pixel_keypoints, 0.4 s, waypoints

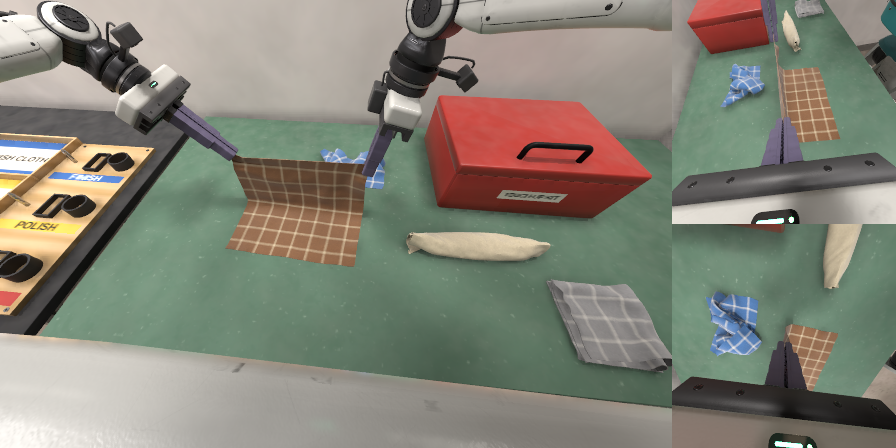R 69 -115 488, -21 55 81, -12 81 -58, 2. L -225 -152 495, 67 50 55, -12 80 -58, 2. Base. Head 6 54. Camera 1268, 0 -58 -81

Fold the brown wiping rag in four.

R554345493531419492531426500 L331333493390401500393393492 B500500500
